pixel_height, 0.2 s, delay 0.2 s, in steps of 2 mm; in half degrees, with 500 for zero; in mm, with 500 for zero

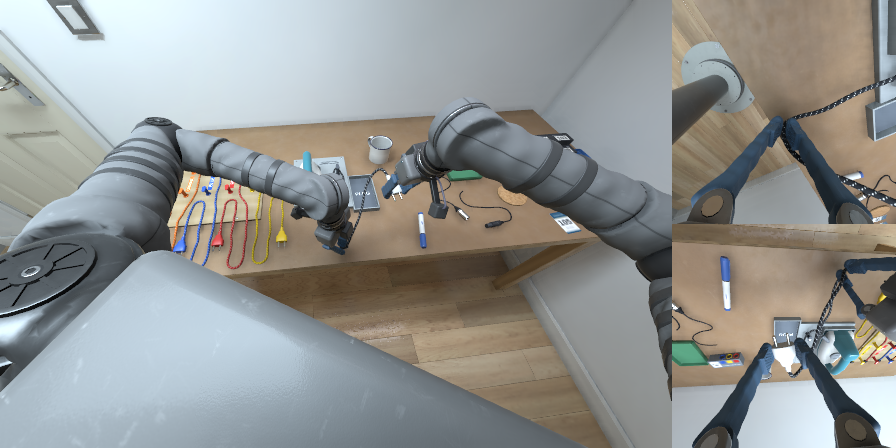R 151 421 390, -14 90 41, -95 0 -31, 33. L 14 581 310, 15 99 7, 46 -14 88, 5. Camera 1415, 0 83 56, 100 0 0

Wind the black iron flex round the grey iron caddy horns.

R395189495500500500467 L340247413501501500495
